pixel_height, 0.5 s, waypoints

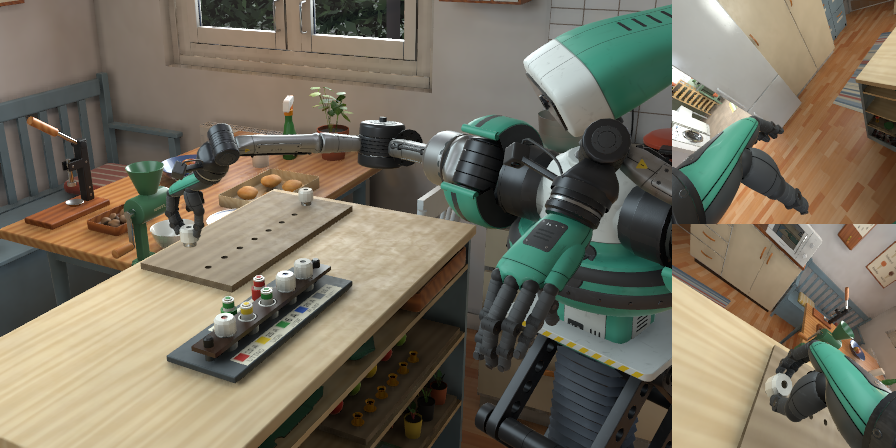R -317 618 1505, -1 100 2, -81 -2 59, 30, tips 15 22 124, 24 67 126, 6 69 125, -9 41 57, -21 40 52. L 195 449 771, 0 100 0, 77 0 64, 96, tips 15 12 123, 21 -106 124, 4 -106 125, -13 -107 122, -28 -104 102. Base. Camera 747, -1 38 93, 100 2 0

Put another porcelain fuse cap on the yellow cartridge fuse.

R209241140499459499485t501517496i499491498m500492497r499502498l500501499 L519332298500500500500 B500500500
